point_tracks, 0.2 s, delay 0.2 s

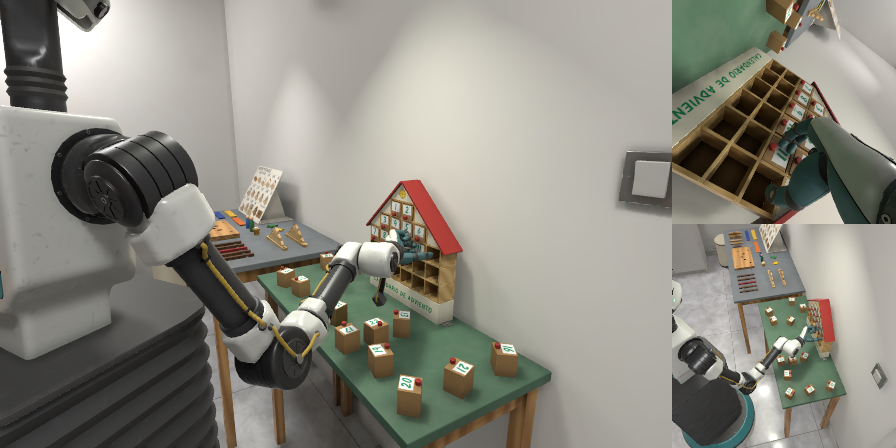R 222 73 986, 90 1 44, -43 -20 88, 53, tips 15 12 124, 23 81 125, 6 79 124, -10 40 66, -21 39 60. Base. Camera 506, -2 -97 -24
0: (380.5, 251.9, 0.934)
1: (427.6, 254.4, 0.954)
2: (410.4, 247.2, 1.018)
3: (0.015, 0.012, 0.124)
4: (0.023, 0.081, 0.125)
5: (0.006, 0.079, 0.124)
6: (-0.010, 0.040, 0.066)
7: (-0.021, 0.039, 0.060)
base: (0.000, 0.000, 0.000)

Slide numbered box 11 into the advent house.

0: (373.3, 253.3, 0.927)
1: (421.2, 256.0, 0.946)
2: (404.1, 248.5, 1.012)
3: (0.015, 0.012, 0.125)
5: (0.006, 0.083, 0.127)
